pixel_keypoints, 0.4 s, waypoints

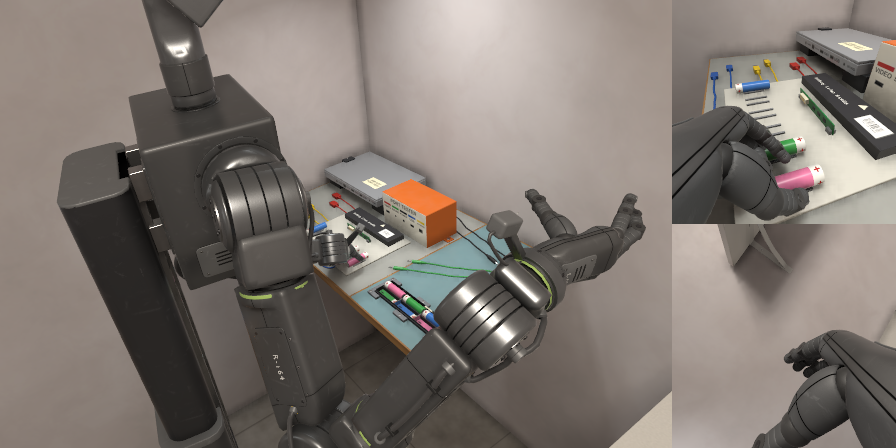R 269 -26 557, 24 -64 73, 97 10 -23, 81, tips 13 -10 103, 18 89 104, 3 90 105, -11 90 102, -24 88 86. L 53 81 1335, 62 40 67, 55 38 -74, 17, tips 13 -19 104, 13 -60 105, 6 -37 62, -8 -34 55, -18 -32 50. Base. Camera 805, -12 -84 -52

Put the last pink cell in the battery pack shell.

R756581500694458500791470500 L491524506523554507517547503t500495500i500505500m500500499r500500500l500500500 B500500500
